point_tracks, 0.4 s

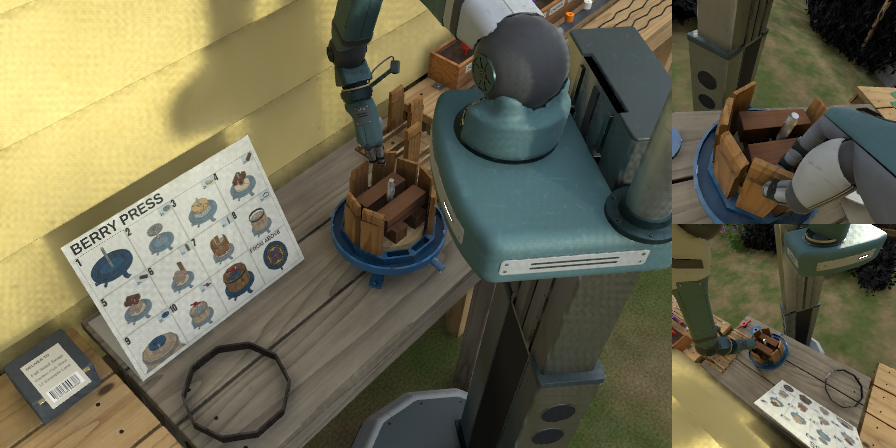R 95 -139 1470, 28 57 78, 1 81 -59, 0, tips 16 35 124, 16 55 126, 7 45 63. Base. Camera 1153, -1 -68 -73
0: (366.2, 118.3, 1.377)
1: (380.0, 153.5, 1.476)
2: (380.5, 160.6, 1.464)
3: (0.016, 0.035, 0.124)
4: (0.016, 0.055, 0.126)
5: (0.007, 0.045, 0.063)
base: (0.000, 0.000, 0.000)

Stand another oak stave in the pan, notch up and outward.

0: (365.7, 121.3, 1.383)
1: (379.0, 156.1, 1.482)
2: (379.6, 163.2, 1.470)
3: (0.017, 0.044, 0.121)
4: (0.017, 0.047, 0.123)
